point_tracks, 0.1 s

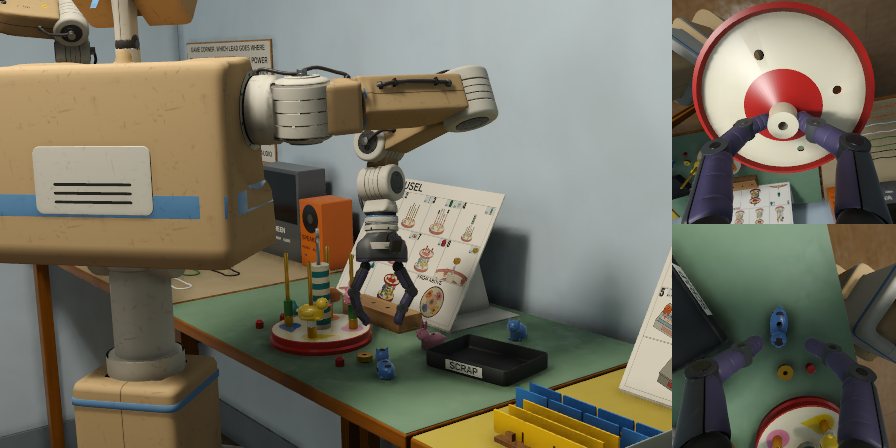R 81 163 1665, 0 100 -9, -97 -2 -23, 41, tips 0 -29 146, 0 29 146. L -520 -115 1949, 3 98 18, -42 -15 89, 22, tips 0 19 146, 0 -20 146. Base. Camera 1356, -3 -98 -18
0: (380.7, 247.6, 1.675)
1: (398.0, 315.9, 1.672)
2: (364.3, 316.1, 1.657)
3: (0.000, -0.029, 0.146)
4: (0.000, 0.029, 0.146)
10: (76.4, 108.2, 1.927)
11: (79.4, 165.9, 1.968)
12: (83.2, 168.0, 1.931)
13: (0.000, 0.019, 0.146)
14: (0.000, -0.020, 0.146)
base: (0.000, 0.000, 0.000)

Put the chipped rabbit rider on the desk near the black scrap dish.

0: (377.5, 235.1, 1.684)
1: (390.8, 302.1, 1.701)
2: (363.6, 303.6, 1.664)
3: (0.000, -0.030, 0.146)
4: (0.000, 0.030, 0.146)
10: (76.3, 107.9, 1.927)
11: (80.1, 166.0, 1.961)
12: (82.5, 167.3, 1.938)
13: (0.000, -0.003, 0.136)
14: (0.000, 0.012, 0.130)
